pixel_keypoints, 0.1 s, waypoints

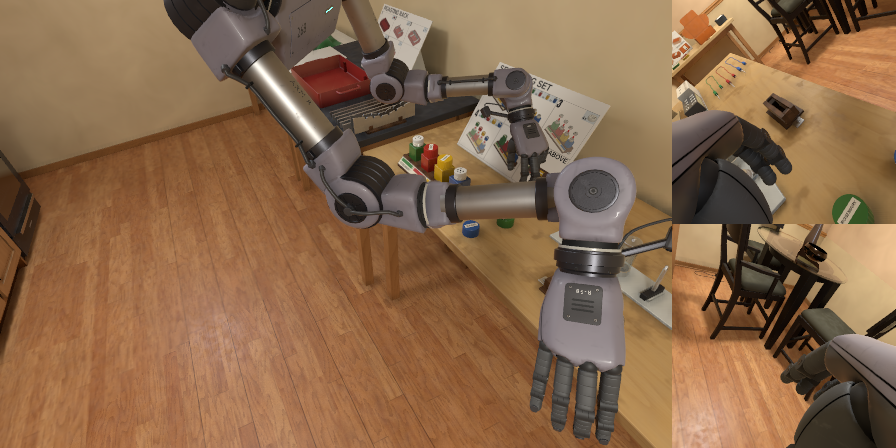R 296 185 478, 23 79 57, -40 61 -68, 96, tips 15 -12 123, 26 105 124, 5 106 125, -16 106 122, -40 102 103. L 481 -131 1084, 12 76 64, -13 -63 76, 66, tips 15 -6 124, 24 -87 125, 5 -87 125, -11 -40 66, -27 -38 59. Base. Camera 809, -13 -75 -64

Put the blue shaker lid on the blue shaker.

R765632500750675500751805500 L686364500671411503687439498t500500500i500500500m500499500r500500500l500500500 B436512435
